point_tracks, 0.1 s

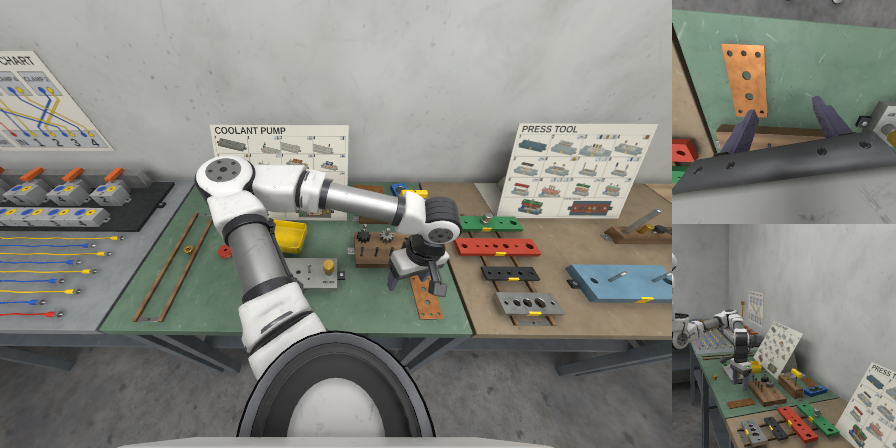R 177 141 557, -1 66 75, -96 21 -19, 76. Base. Head 0 49. Camera 576, 0 -66 -75
0: (420.3, 252.7, 0.466)
1: (423.2, 274.7, 0.566)
2: (388.5, 284.7, 0.547)
base: (0.000, 0.000, 0.000)
head: (0.001, 0.850)

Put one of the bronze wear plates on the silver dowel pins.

0: (440.3, 260.8, 0.473)
1: (441.5, 284.2, 0.567)
2: (404.6, 288.0, 0.560)
